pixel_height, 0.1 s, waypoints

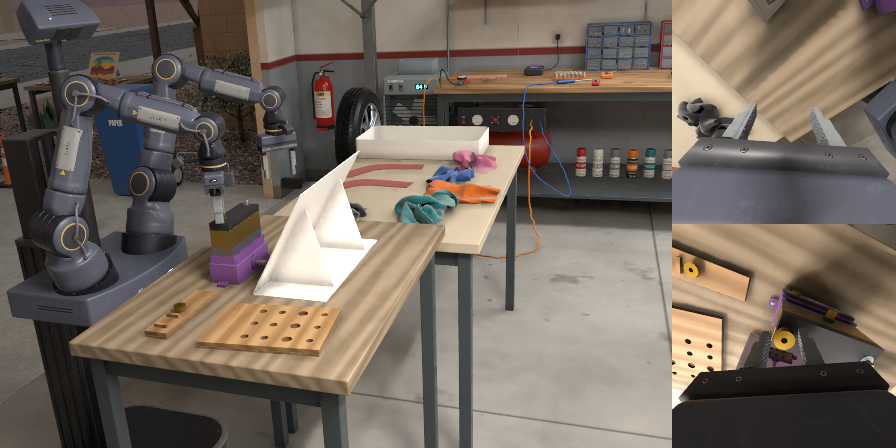R -327 542 1683, 0 100 0, -9 0 100, 38. L -206 542 2069, 0 100 0, -91 0 -42, 74. Base. Camera 723, -2 33 94, 100 6 0

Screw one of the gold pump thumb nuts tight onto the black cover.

R219215180500432500500 L279171181500500500500 B500499500
